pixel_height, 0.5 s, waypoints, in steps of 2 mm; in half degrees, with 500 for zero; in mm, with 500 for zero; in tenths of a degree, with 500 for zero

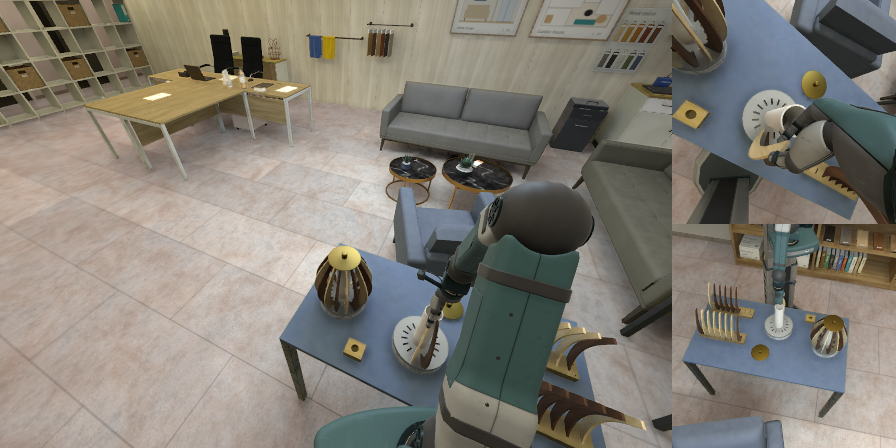R 286 748 394, -33 80 -50, 44 60 67, 4, tips 15 32 124, 15 61 125, 5 41 63. Base. Camera 1820, 0 66 75, 100 0 0

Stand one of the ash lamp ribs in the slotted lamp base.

R428322534500499500496t500504499i501496499m501501500 B500500500
